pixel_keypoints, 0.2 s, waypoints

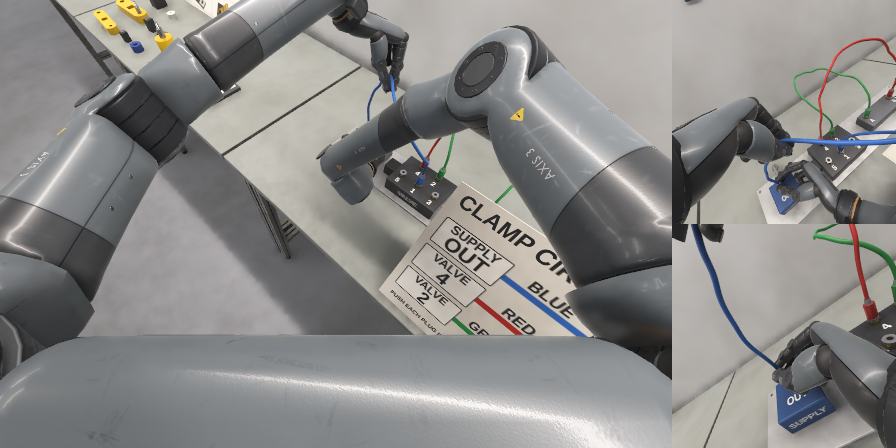R 88 -251 739, -25 -67 70, 96 -24 12, 3, tips 20 38 123, 24 57 125, 6 59 124, -13 42 57. L 109 -287 563, 19 69 70, -86 46 -22, 0, tips 16 -43 124, 24 -51 125, 6 -46 124, -14 -43 57. Base. Head 0 62. Camera 622, 0 -48 -88

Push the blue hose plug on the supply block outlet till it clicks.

R547397524528368525534366524t500528487i499483493m500487493r500500500 L547184514547293511555288511t505470485i498518492m500513492r500500500 B500500500
